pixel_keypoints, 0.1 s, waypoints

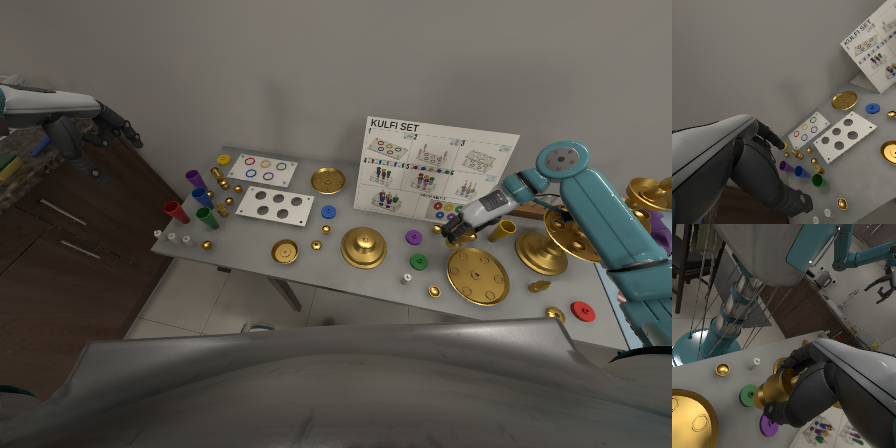R 306 25 548, 0 51 86, -97 20 -11, 38, tips 15 21 124, 25 74 125, 7 74 125. L -369 -112 381, 0 52 85, -15 84 -51, 50, tips 15 -2 125, 15 -91 126, 6 -43 74. Base. Head -3 59. Camera 662, 0 -52 -85

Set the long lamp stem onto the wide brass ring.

R633476497614513501601523495t502525493i498487497m499488496 L204290496271422501296383494t500499500i500500500m500500500 B500500500
